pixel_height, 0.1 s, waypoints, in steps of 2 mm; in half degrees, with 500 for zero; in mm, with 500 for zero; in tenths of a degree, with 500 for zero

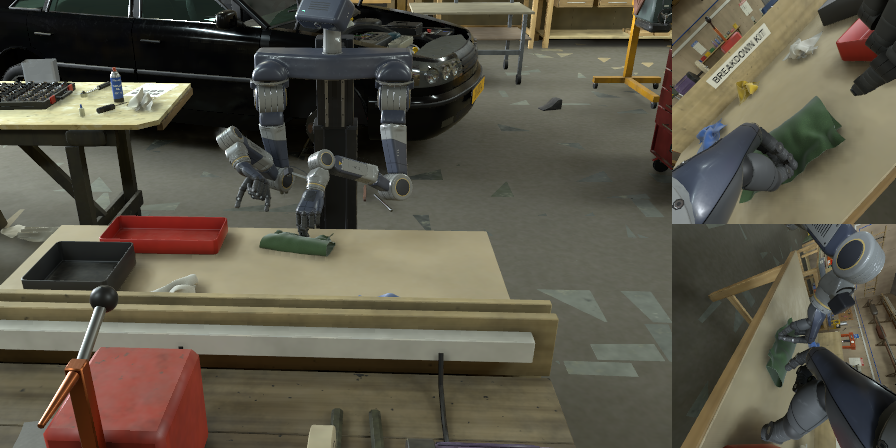R -274 837 1919, -17 82 -55, 96 0 -29, 58, tips 15 -3 124, 15 96 125, 6 43 74, -10 40 66, -22 39 60. L -106 903 1851, -3 99 -10, 29 10 95, 0, tips 16 -43 124, 26 -46 124, 7 -48 125, -10 -43 56, -22 -41 51. Base. Camera 1744, 0 43 90, 100 1 0

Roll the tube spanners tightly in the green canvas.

R251205454500500499499t500500500i500500500m500500500r500500500l500500500 L304232422502500500500t499505498i499490501m500489499r500500503l501502505 B501500500
